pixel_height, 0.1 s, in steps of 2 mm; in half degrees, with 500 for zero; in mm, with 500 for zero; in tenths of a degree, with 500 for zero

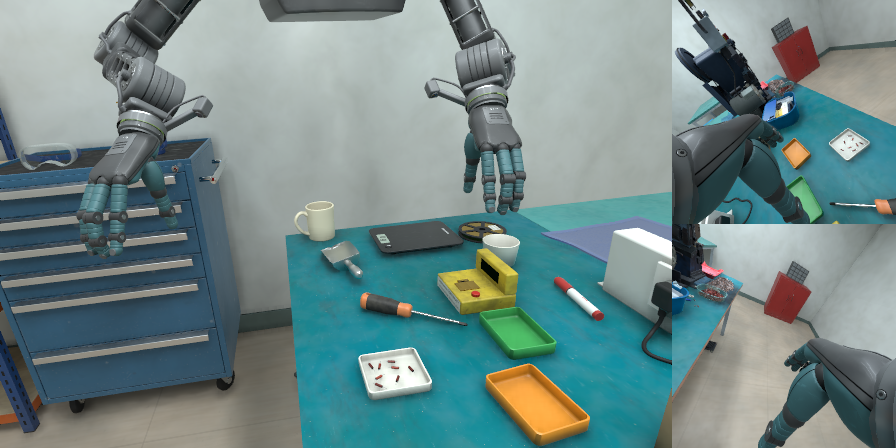R -277 192 515, 7 99 -11, -26 -9 -96, 96, tips 15 -12 123, 21 106 124, 4 106 125, -13 107 122. L 217 198 613, -7 100 -4, -2 4 100, 96, tips 15 12 123, 21 -106 124, 4 -106 125, -13 -107 122. Base. Camera 1196, -2 35 93, 100 6 0

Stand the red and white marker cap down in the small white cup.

R147245492 L479205489 B500500500
